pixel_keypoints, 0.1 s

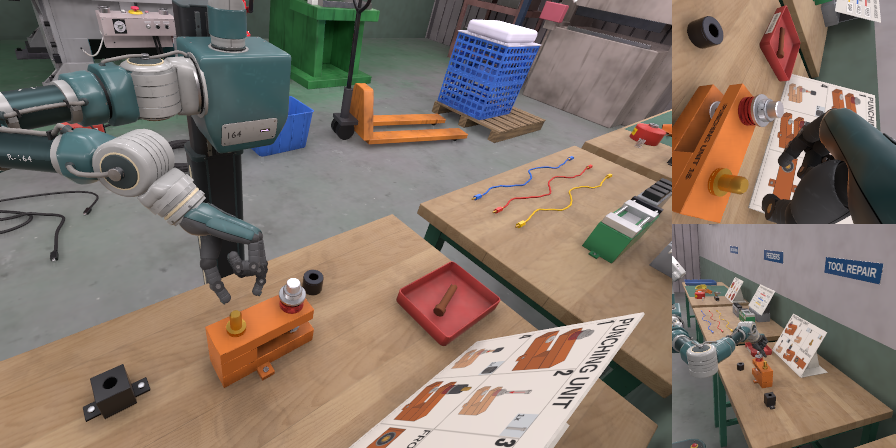R -139 98 525, 12 99 11, 90 -15 41, 18, tips 15 24 124, 15 70 125, 7 44 74, -10 40 66, -21 39 59. Base. Camera 593, 14 -78 -61

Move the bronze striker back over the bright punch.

R389494510384618507413608509t500499501i500501501m500500500r500500500l500500500 B500500500
